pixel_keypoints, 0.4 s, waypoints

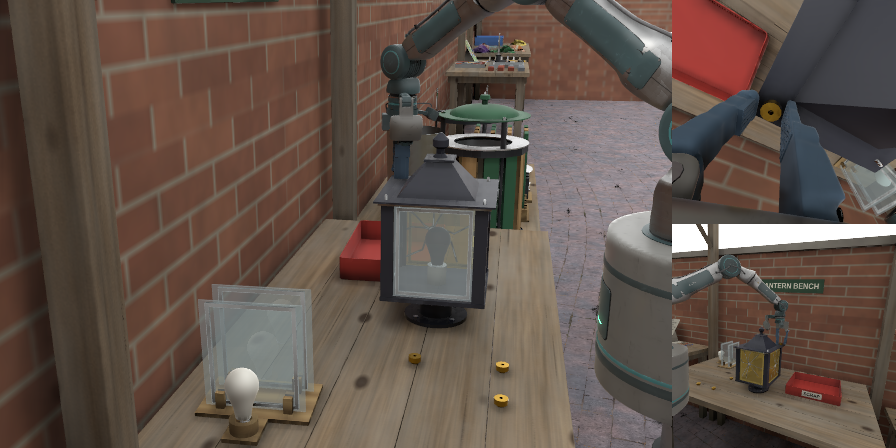R 148 -116 1688, 1 96 29, 0 29 -96, 32. Base. Camera 684, -1 -96 -29

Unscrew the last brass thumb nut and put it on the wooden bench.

R560343504567420498549423511 B500500500
